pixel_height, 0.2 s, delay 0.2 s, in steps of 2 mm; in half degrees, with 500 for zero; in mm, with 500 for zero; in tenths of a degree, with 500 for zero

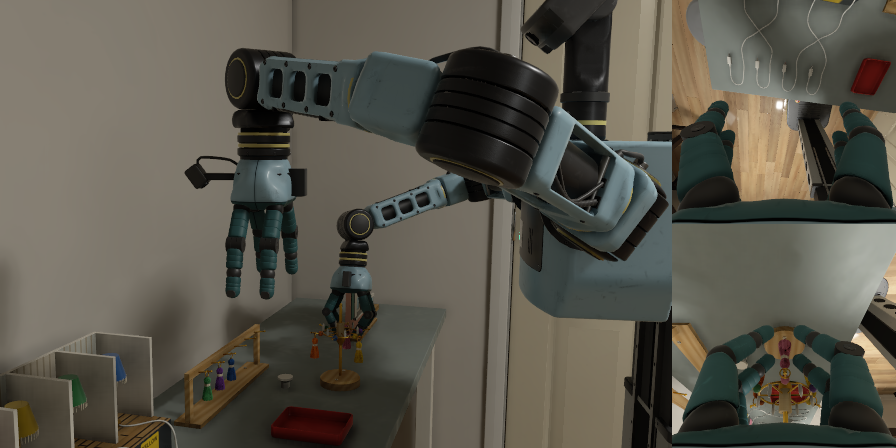R 31 400 1363, -5 98 -20, 96 0 -26, 19, tips 19 -18 131, 19 18 131, -19 18 131, -19 -19 131. L -81 159 769, 0 100 0, 14 0 99, 112, tips 19 66 131, 19 -66 131, -19 -66 131, -19 66 131. Base. Camera 1290, 0 13 99, 100 -1 0

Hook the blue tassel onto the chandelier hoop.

R339317453500512500499t500500500i500500500m500500500r500500500 L264273566500500500500 B500500500
